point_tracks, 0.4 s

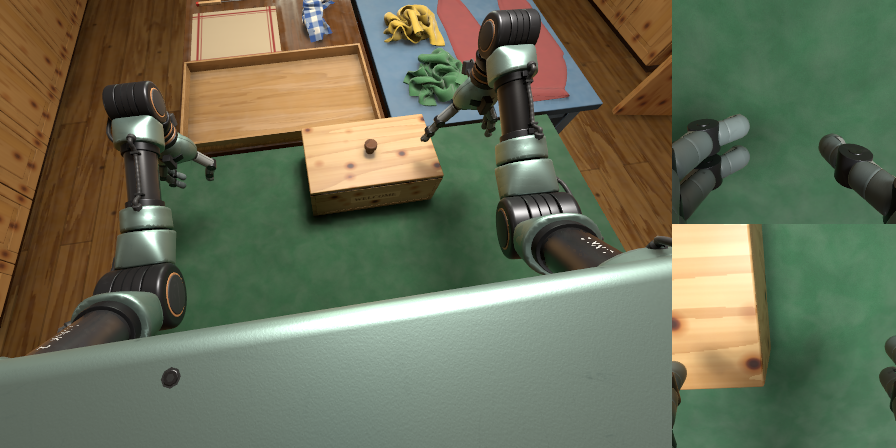R 281 -213 727, 0 41 91, 99 -15 7, 126, tips 0 -75 145, 12 74 146, -12 74 146. L -332 -108 736, 0 38 93, 99 -14 6, 46, tips 0 32 146, 12 -31 147, -12 -31 146. Base. Camera 769, 0 -41 -91
0: (477.8, 89.5, 0.618)
1: (426.0, 135.2, 0.722)
2: (486.4, 126.9, 0.732)
3: (0.000, -0.075, 0.145)
4: (0.012, 0.074, 0.146)
5: (-0.012, 0.074, 0.146)
10: (168.9, 145.9, 0.625)
11: (208.0, 174.9, 0.739)
12: (179.4, 178.7, 0.734)
13: (0.000, 0.032, 0.146)
14: (0.012, -0.031, 0.147)
15: (-0.012, -0.031, 0.146)
base: (0.000, 0.000, 0.000)

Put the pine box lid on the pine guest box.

0: (510.5, 93.0, 0.624)
1: (454.5, 137.8, 0.729)
2: (514.1, 129.6, 0.738)
4: (0.012, 0.073, 0.146)
10: (169.0, 145.9, 0.625)
11: (208.0, 174.9, 0.739)
12: (179.4, 178.7, 0.734)
15: (-0.012, -0.030, 0.146)
